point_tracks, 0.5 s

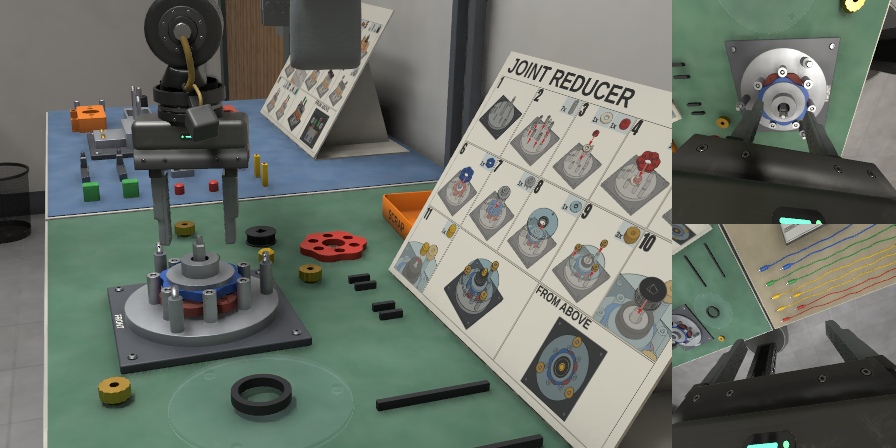R -13 -79 299, -1 94 34, 16 34 -93, 110. L -143 7 844, 0 94 34, -100 2 -6, 56. Base. Camera 398, 1 -94 -34
0: (297.0, -378.9, 0.258)
1: (282.8, -4.4, 0.360)
2: (326.7, 29.4, 0.239)
10: (190.1, 116.5, 0.803)
11: (160.3, 231.1, 0.841)
12: (233.7, 229.4, 0.846)
base: (0.000, 0.000, 0.000)

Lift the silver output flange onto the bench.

0: (299.9, -377.5, 0.258)
1: (284.8, -2.9, 0.359)
2: (329.7, 31.9, 0.238)
10: (191.8, 147.6, 0.817)
11: (162.0, 258.6, 0.856)
12: (234.2, 257.0, 0.861)
